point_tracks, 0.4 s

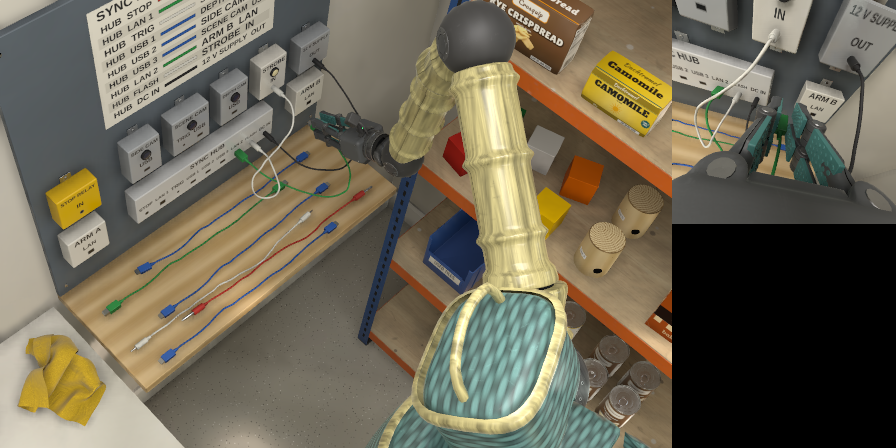R -26 -213 1917, -70 -33 64, 69 -55 47, 16. Base. Camera 1696, 11 -56 -82
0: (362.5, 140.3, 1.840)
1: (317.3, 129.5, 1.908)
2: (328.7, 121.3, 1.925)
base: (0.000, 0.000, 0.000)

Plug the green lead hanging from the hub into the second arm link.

0: (362.9, 126.1, 1.916)
1: (322.5, 114.0, 1.989)
2: (328.8, 109.7, 1.998)
